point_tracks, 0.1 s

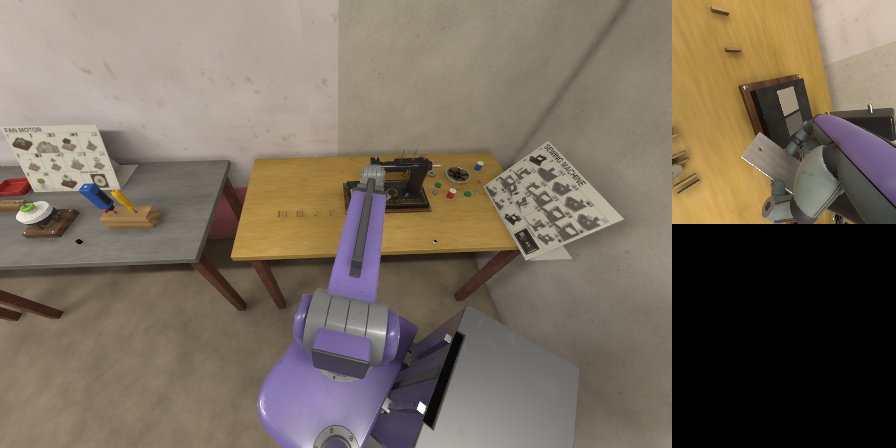R 173 -84 999, 49 62 61, -30 -54 79, 16, tips 17 21 106, 17 72 106, 7 32 70, -8 29 64, -17 31 57. Base. Head -55 53. Camera 1669, 0 -60 -80
0: (364.7, 181.7, 0.926)
1: (378.7, 204.8, 0.985)
2: (374.9, 200.7, 1.013)
3: (0.017, 0.021, 0.106)
4: (0.017, 0.072, 0.106)
5: (0.007, 0.032, 0.070)
6: (-0.008, 0.029, 0.064)
7: (-0.017, 0.031, 0.057)
base: (0.000, 0.000, 0.000)
head: (-0.963, 0.926)

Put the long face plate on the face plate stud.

0: (346.8, 176.9, 0.940)
1: (368.0, 194.3, 0.992)
2: (366.6, 191.9, 1.008)
3: (0.017, 0.031, 0.103)
4: (0.019, 0.060, 0.101)
5: (0.007, 0.032, 0.071)
6: (-0.008, 0.029, 0.063)
7: (-0.016, 0.031, 0.058)
